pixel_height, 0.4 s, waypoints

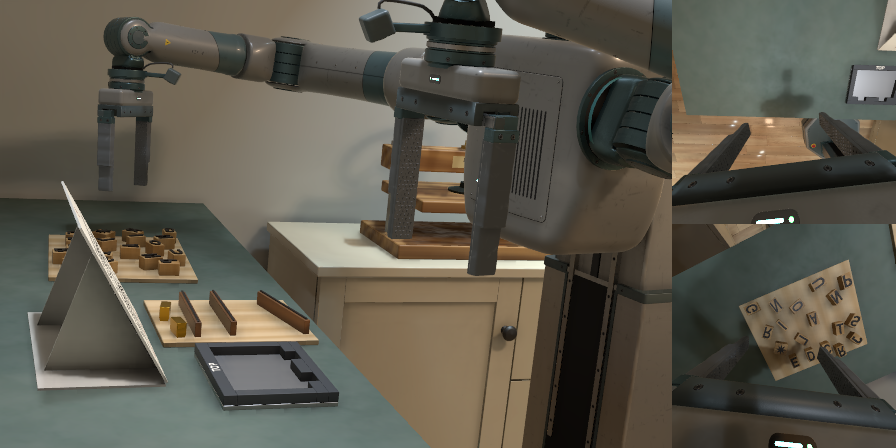R -356 340 1877, 3 100 -7, -27 -6 -96, 128. L 115 205 956, 0 100 0, -47 0 88, 128. Base. Camera 467, 2 20 98, 100 -9 0

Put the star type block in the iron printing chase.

R109179125508508503500 L438242262 B500500500
